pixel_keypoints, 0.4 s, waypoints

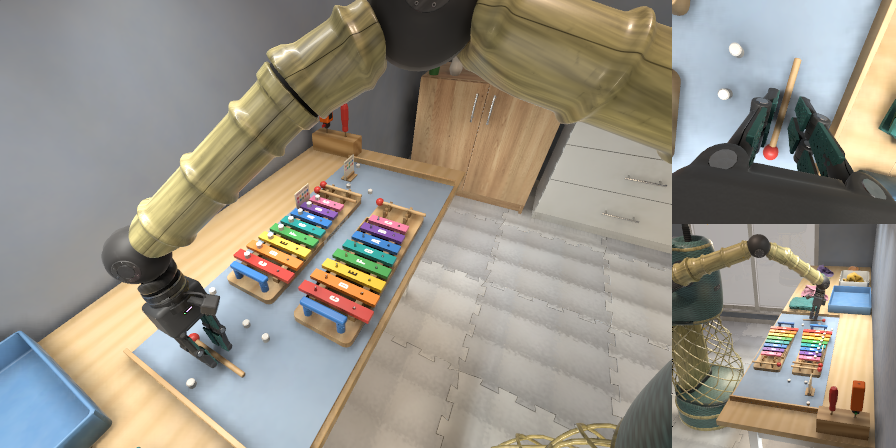R -233 230 571, 24 81 54, -51 57 -64, 24. Base. Camera 581, -5 -77 -64

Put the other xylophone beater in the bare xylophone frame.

R346624518386673515369701515 B500500500
